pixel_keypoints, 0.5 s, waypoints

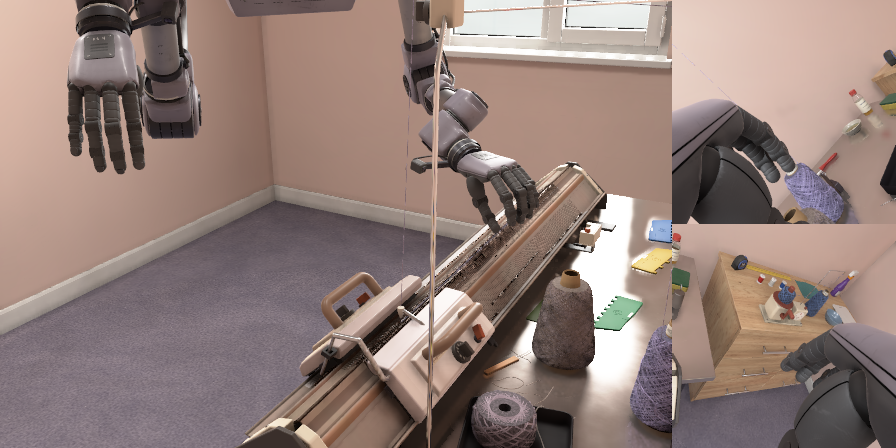R -250 -94 800, 4 92 38, 22 37 -91, 96, tips 15 -12 123, 26 105 124, 5 106 125, -16 106 122, -40 102 103. L 284 -5 1105, 32 94 -14, -33 24 91, 43, tips 15 -18 124, 23 -75 125, 5 -75 125, -13 -76 122, -34 -76 110. Base. Camera 666, -4 -92 -38

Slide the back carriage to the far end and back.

R280233498299367498293404498 L641396500657500497676487502t500500500i500501500m500500500r500500500l500500500 B469594360
